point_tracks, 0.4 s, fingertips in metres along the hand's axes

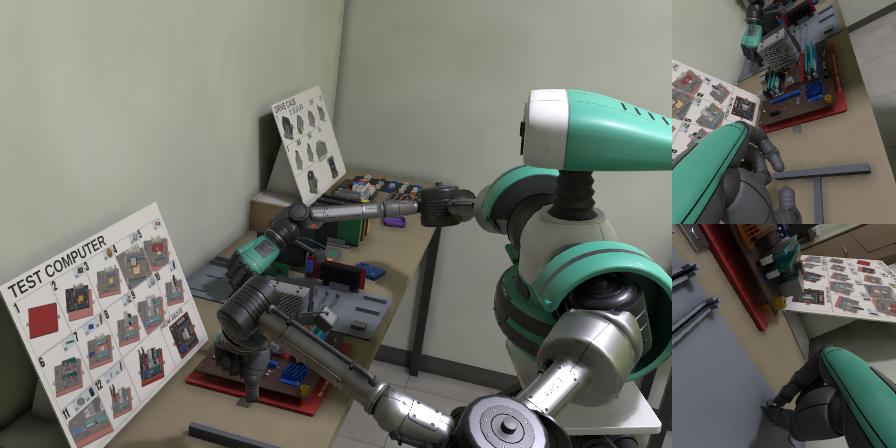R -227 152 1577, -61 71 35, -31 19 -93, 0, tips 15 39 125, 16 54 126, 6 43 74, -10 40 66, -21 39 60. L -125 246 1017, -9 93 35, 15 36 -92, 8, tips 17 -31 106, 18 -64 108, 6 -44 74, -10 -40 66, -22 -39 60. Base. Camera 1565, 10 -93 -35
0: (265.6, 252.9, 1.535)
1: (237.3, 288.5, 1.586)
2: (233.4, 291.0, 1.567)
3 thumb: (0.015, 0.039, 0.125)
4 index: (0.016, 0.054, 0.126)
5 middle: (0.006, 0.043, 0.074)
6 ring: (-0.010, 0.040, 0.066)
7 little: (-0.021, 0.039, 0.060)
10: (253.8, 318.4, 0.975)
11: (250.1, 396.1, 1.004)
12: (249.4, 384.8, 1.030)
13 thumb: (0.017, -0.031, 0.106)
14 index: (0.018, -0.064, 0.108)
15 middle: (0.006, -0.044, 0.074)
16 ring: (-0.010, -0.040, 0.066)
17 little: (-0.022, -0.039, 0.060)
base: (0.000, 0.000, 0.000)

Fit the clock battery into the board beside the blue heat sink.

0: (266.0, 246.7, 1.530)
1: (237.6, 282.6, 1.580)
2: (233.7, 285.0, 1.562)
3 thumb: (0.017, 0.051, 0.120)
4 index: (0.018, 0.043, 0.121)
5 middle: (0.006, 0.043, 0.070)
6 ring: (-0.010, 0.040, 0.063)
7 little: (-0.020, 0.039, 0.056)
10: (253.7, 318.5, 0.975)
11: (250.0, 396.2, 1.004)
12: (249.3, 384.9, 1.030)
13 thumb: (0.017, -0.030, 0.106)
17 little: (-0.021, -0.039, 0.060)
